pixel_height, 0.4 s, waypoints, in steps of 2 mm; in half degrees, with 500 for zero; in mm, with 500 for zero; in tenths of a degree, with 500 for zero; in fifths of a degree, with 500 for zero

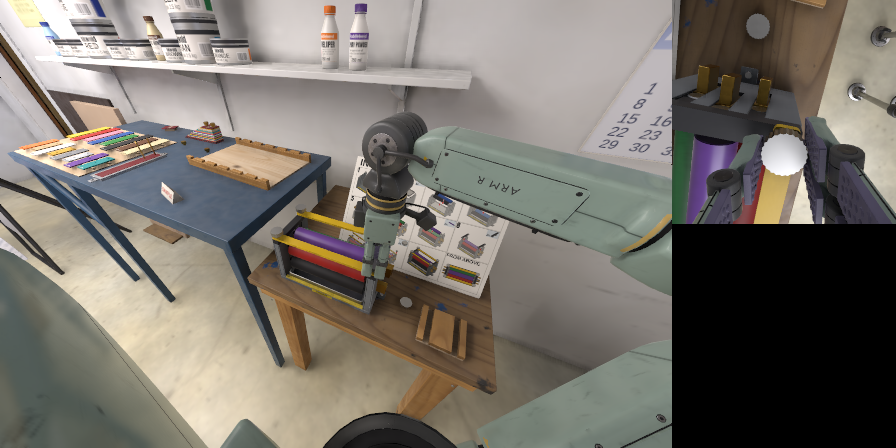R 79 354 305, 0 100 0, -24 0 -97, 28. Base. Head 32 39. Camera 1355, 0 64 77, 100 0 0

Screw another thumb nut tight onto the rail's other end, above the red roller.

R374262501500490500515
